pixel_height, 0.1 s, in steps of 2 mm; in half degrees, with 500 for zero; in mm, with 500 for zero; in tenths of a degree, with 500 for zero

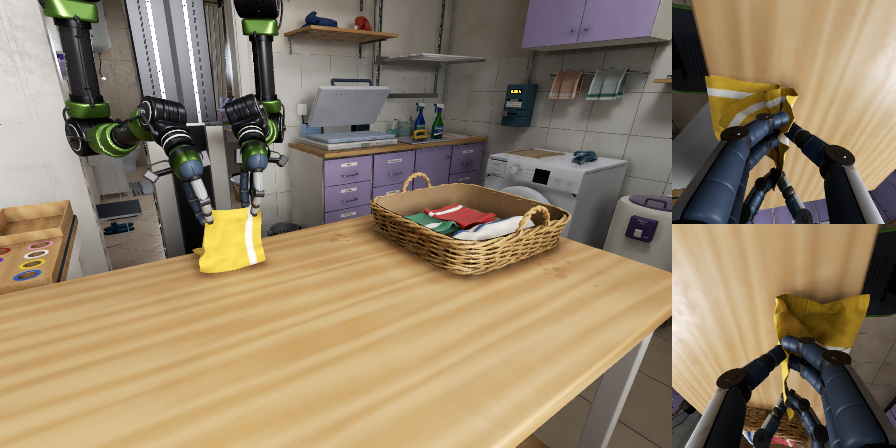R -277 257 706, 26 96 -6, -51 19 84, 0, tips 0 -5 147, 12 6 148, -12 6 147. L -191 257 759, -4 97 -24, 52 -19 -83, 0, tips 0 7 146, 12 -3 148, -12 -4 147. Base. Camera 1263, 0 36 93, 100 0 0

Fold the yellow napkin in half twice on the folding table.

R210219504514500509500t500519490i500485493m500486493 L258211504514500508500t500482491i500515493m500514493 B500500500
